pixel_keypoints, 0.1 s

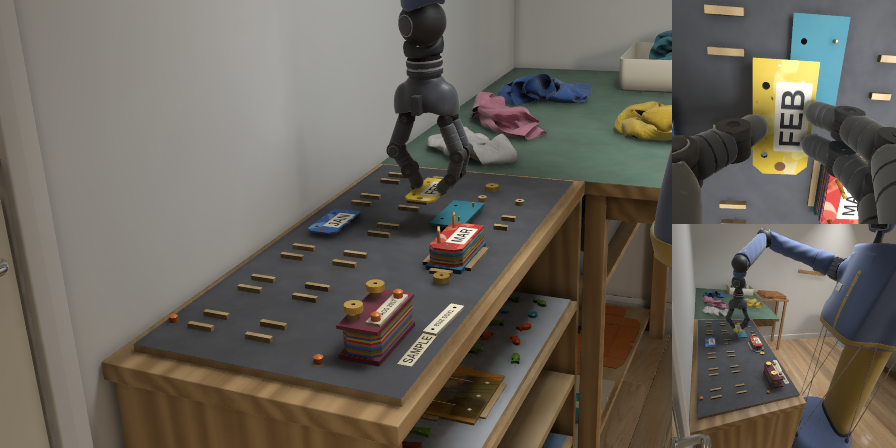R 160 -78 1634, 8 93 35, 89 9 -44, 30, tips 0 -25 176, 15 27 179, -15 27 179. Base. Camera 617, -6 -93 -36

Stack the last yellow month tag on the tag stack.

R598336465592441464612442467t500511496i500489497m500490497 B500500500
